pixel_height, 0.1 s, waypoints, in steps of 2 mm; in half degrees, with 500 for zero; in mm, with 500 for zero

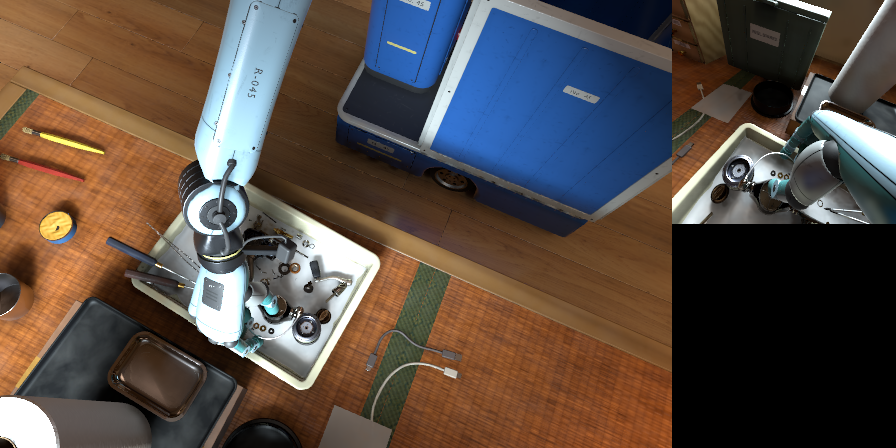R -79 773 135, 35 94 1, -40 17 -90, 20, tips 17 29 148, 18 82 149, 7 52 89, -12 48 79, -25 47 71. Camera 1249, 4 93 37, 100 -5 0

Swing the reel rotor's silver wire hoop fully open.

R265320236500500500501t500500499i499500500m500501500r500501500l500500501
